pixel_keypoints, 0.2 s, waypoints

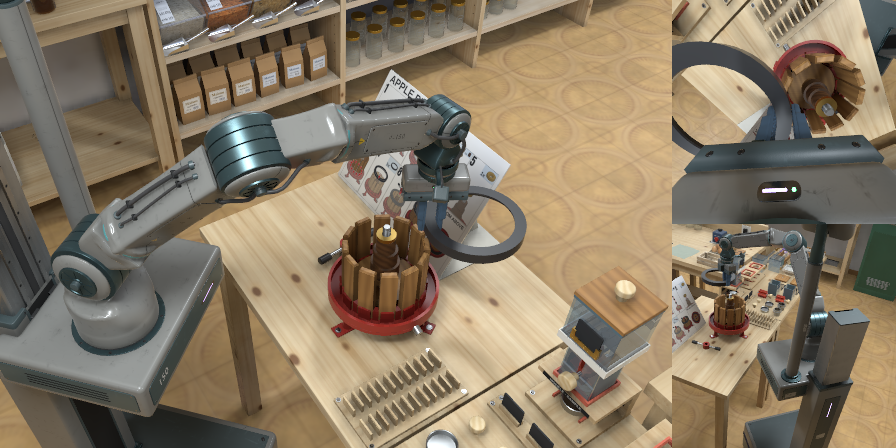R 171 -3 1270, 0 72 69, -100 2 -2, 21. Base. Camera 1936, 0 -72 -70

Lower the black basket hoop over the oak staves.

R562404501566482500550480503 B500500500
